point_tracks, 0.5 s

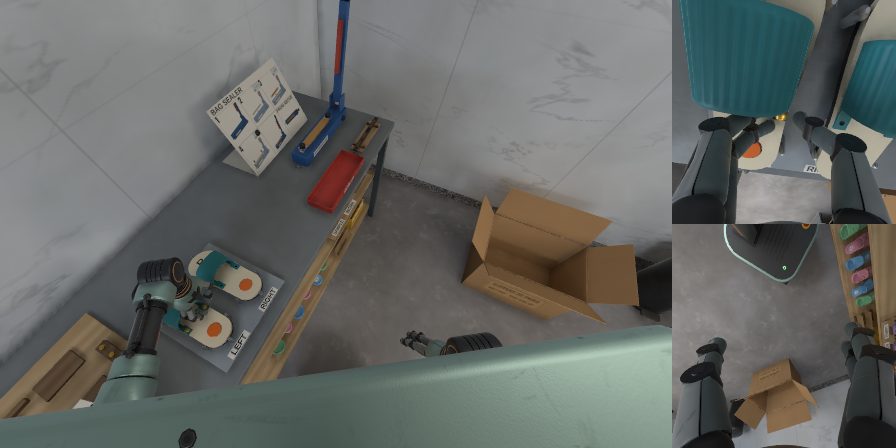R 222 328 648, -1 49 87, -63 -68 37, 126, tips 0 -75 146, 12 74 147, -12 74 147. L -386 238 810, 0 54 84, 32 -80 51, 20, tips 0 18 145, 12 -20 146, -12 -17 146. Base. Camera 1678, 0 -54 -84
0: (448.4, 360.3, 0.543)
1: (454.3, 391.3, 0.620)
2: (406.8, 337.2, 0.675)
3: (0.000, -0.075, 0.146)
4: (0.012, 0.074, 0.147)
5: (-0.012, 0.074, 0.147)
10: (184.4, 290.5, 0.709)
11: (206.9, 297.9, 0.820)
12: (199.3, 310.7, 0.800)
13: (0.000, 0.018, 0.145)
14: (0.012, -0.020, 0.146)
15: (-0.012, -0.017, 0.146)
base: (0.000, 0.000, 0.000)

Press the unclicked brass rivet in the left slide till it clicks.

0: (448.3, 360.3, 0.543)
1: (454.3, 391.2, 0.620)
2: (406.8, 337.1, 0.675)
10: (180.9, 290.7, 0.696)
11: (204.0, 298.5, 0.806)
12: (196.5, 310.9, 0.787)
14: (0.012, -0.018, 0.146)
15: (-0.012, -0.017, 0.147)
